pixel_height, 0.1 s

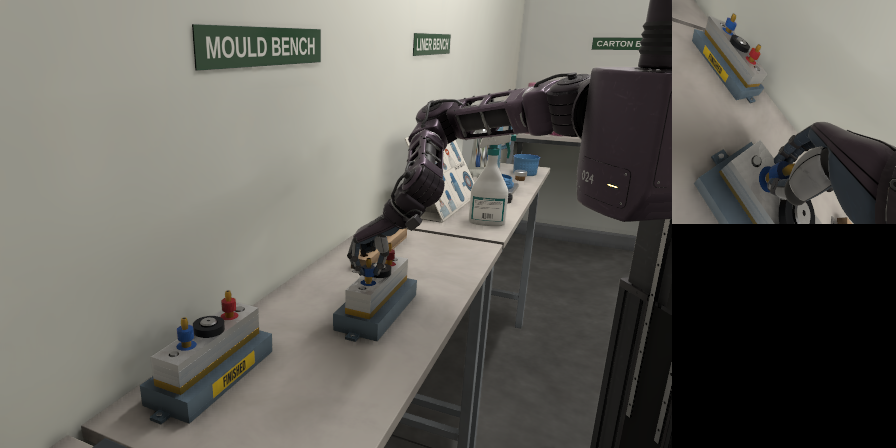R 68 436 1020, 0 100 3, -97 -1 22, 17, tips 12 24 104, 19 53 105, 5 56 105, -9 36 47, -18 35 42. Base. Camera 559, 0 32 95, 100 0 0

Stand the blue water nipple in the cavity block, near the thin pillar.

R368269122500523499485t501511497i499495499m500491497r500500500l500500500 B500500500
